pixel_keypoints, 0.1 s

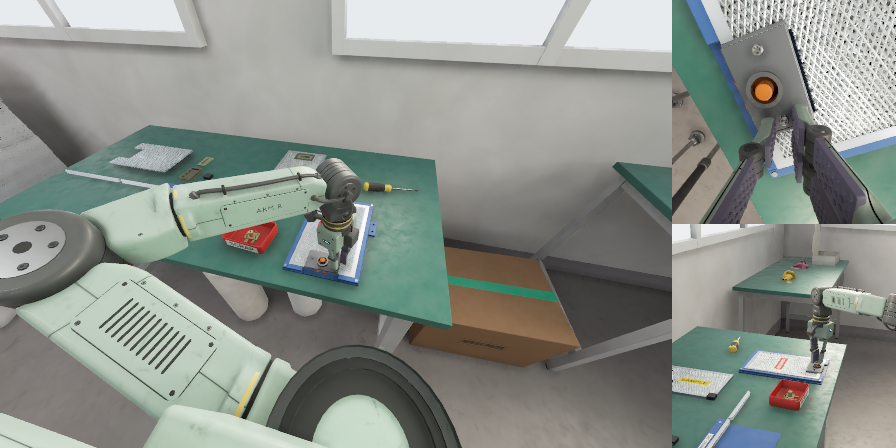R 3 94 583, 0 68 73, 55 -61 57, 15. Base. Head 13 47. Camera 530, 0 -68 -73

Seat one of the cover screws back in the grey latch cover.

R500507500495561496505543504 B500500500
